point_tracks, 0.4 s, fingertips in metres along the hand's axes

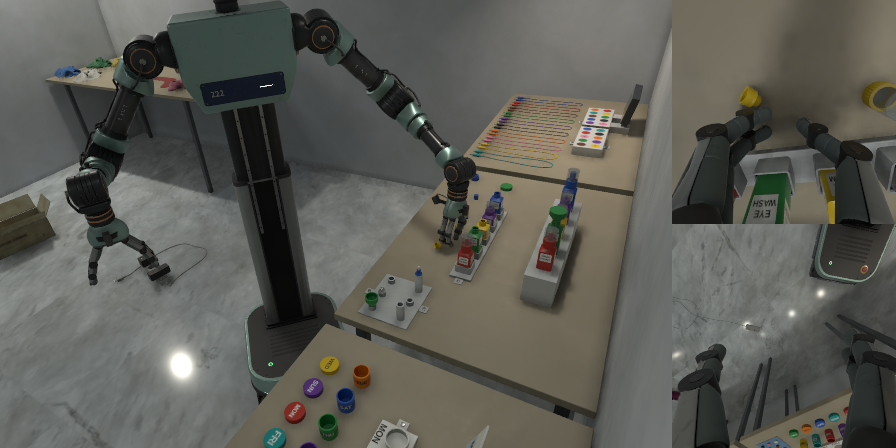R -534 115 1148, 9 83 55, 90 -31 31, 126, tips 0 -75 146, 12 74 147, -12 74 147. L 371 47 1451, 3 86 50, 73 -36 58, 27, tips 0 23 146, 12 -21 146, -12 -21 147. Base. Camera 897, -9 -83 -55
0: (105.8, 229.4, 1.082)
1: (92.5, 278.7, 1.125)
2: (153.0, 259.0, 1.171)
3 thumb: (0.000, -0.075, 0.146)
4 index: (0.012, 0.074, 0.147)
5 middle: (-0.012, 0.074, 0.147)
10: (455.0, 204.3, 1.391)
11: (455.3, 234.8, 1.465)
12: (446.9, 240.4, 1.438)
13 thumb: (0.000, 0.023, 0.146)
14 index: (0.012, -0.021, 0.146)
15 middle: (-0.012, -0.021, 0.147)
base: (0.000, 0.000, 0.000)

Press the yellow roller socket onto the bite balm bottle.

0: (105.7, 229.4, 1.082)
1: (92.4, 278.7, 1.125)
2: (152.9, 259.0, 1.171)
10: (454.6, 199.6, 1.382)
11: (454.4, 230.3, 1.457)
12: (447.8, 236.6, 1.426)
